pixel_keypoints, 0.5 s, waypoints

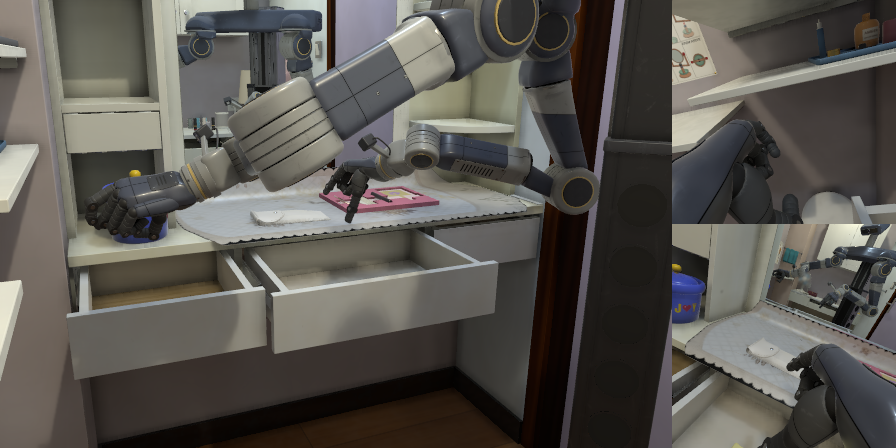R 4 -45 1265, -49 81 33, -43 -55 72, 67, tips 15 -9 124, 15 102 125, 6 43 74, -10 41 66, -21 39 60. L -333 16 890, -57 74 36, 71 22 67, 30, tips 16 -16 107, 16 -77 108, 6 -44 74, -10 -40 66, -21 -39 60. Base. Camera 1143, 0 -96 -27

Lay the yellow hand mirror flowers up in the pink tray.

R519522545501604524494585533t499501501i500500500m500500500r500500500l500500500 L317423500297519502264508498t500499500i500500500m500500500r500500499l500500500 B500500500
